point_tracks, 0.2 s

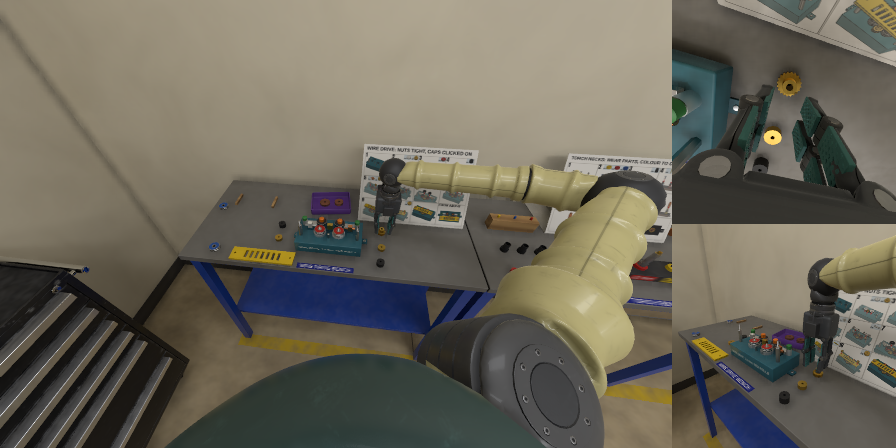R 175 8 894, 0 71 70, 99 9 -9, 34. Base. Head -35 45. Camera 702, 0 -71 -71
0: (387.1, 200.0, 0.810)
1: (374.9, 224.5, 0.897)
2: (389.7, 225.8, 0.892)
base: (0.000, 0.000, 0.000)
head: (-0.611, 0.786)

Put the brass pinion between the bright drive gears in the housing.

0: (386.9, 202.0, 0.816)
1: (374.8, 226.1, 0.903)
2: (389.4, 227.4, 0.898)
